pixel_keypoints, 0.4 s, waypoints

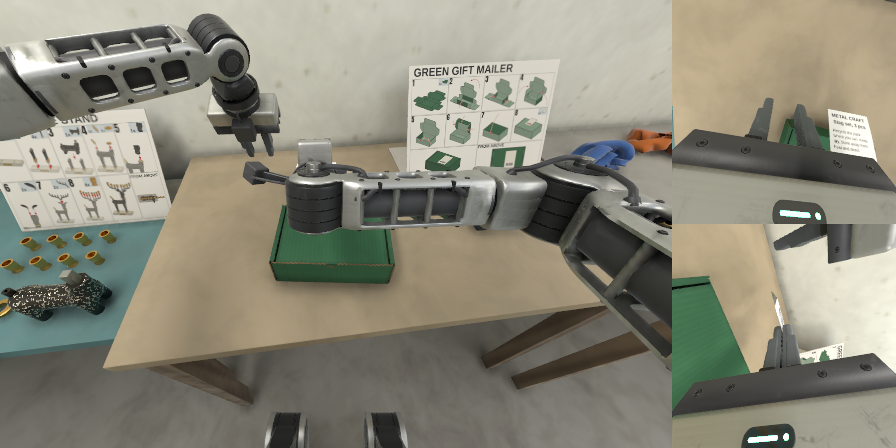R -35 -108 472, -5 -40 91, -3 -92 -40, 0. L -159 -156 530, -2 36 93, 100 -4 3, 30. Base. Head 0 49. Camera 485, 0 -66 -75

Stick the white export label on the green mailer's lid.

R479437491481423495480402490 L405318490436386493412387493 B425503457 E500500
